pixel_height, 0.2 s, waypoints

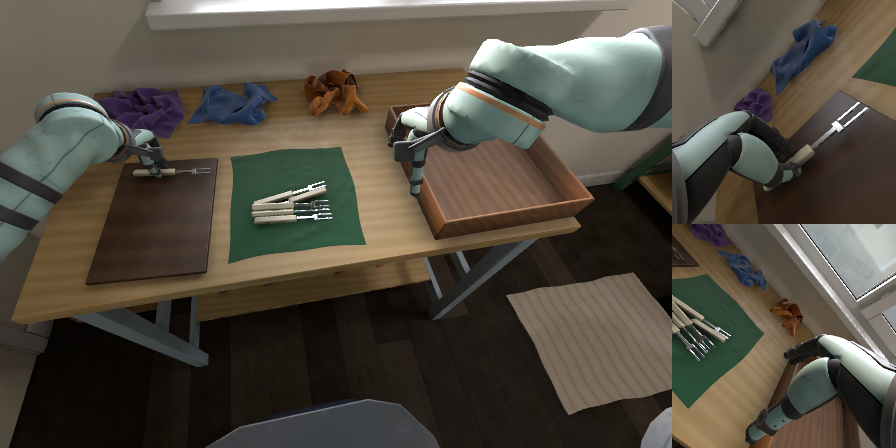R 116 318 312, 0 100 0, -18 0 98, 81, tips 13 -10 103, 18 89 104, 3 90 105. L -332 459 416, 0 100 0, 16 0 -99, 8, tips 12 -28 104, 18 -47 106, 4 -49 105. Base. Camera 488, 4 84 54, 100 -5 0

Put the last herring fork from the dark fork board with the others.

L158163045500500500492t502482493i499512495m500505498 B500500500
